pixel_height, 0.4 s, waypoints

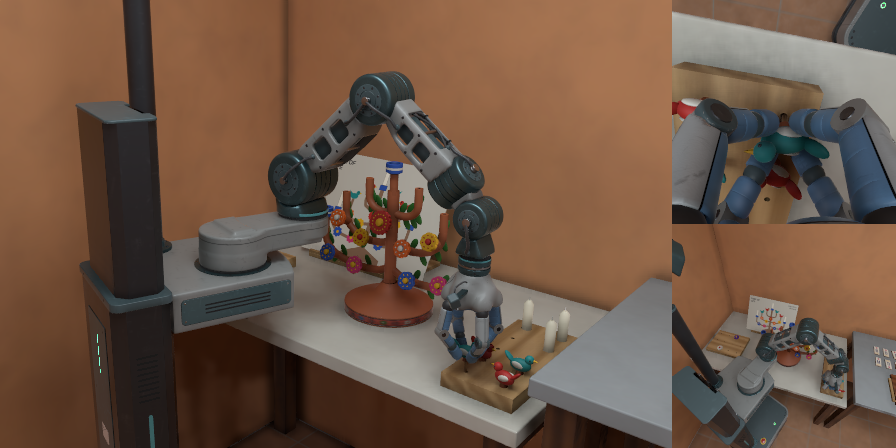R 261 636 1244, 0 100 -1, -26 0 97, 21, tips 0 -19 157, 19 0 157, 0 21 157, -21 0 157. Base. Camera 712, 1 30 95, 100 -2 0

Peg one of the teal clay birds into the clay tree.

R438273192501504500485t500511494i483500491m500483491r519500491 B500500500
